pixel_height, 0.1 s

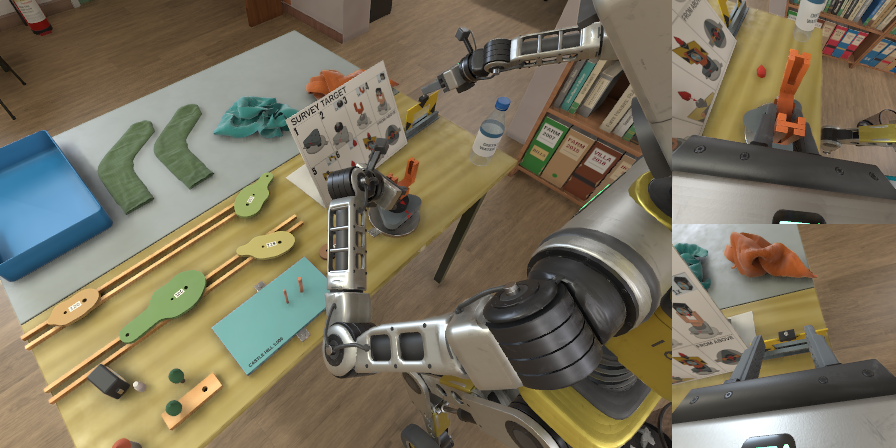R 274 620 930, -48 71 51, 73 0 68, 55. L 140 651 579, 57 62 53, 68 0 -73, 22. Base. Camera 774, 0 81 59, 100 0 0

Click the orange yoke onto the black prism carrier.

L395188117500500500480 B500500500
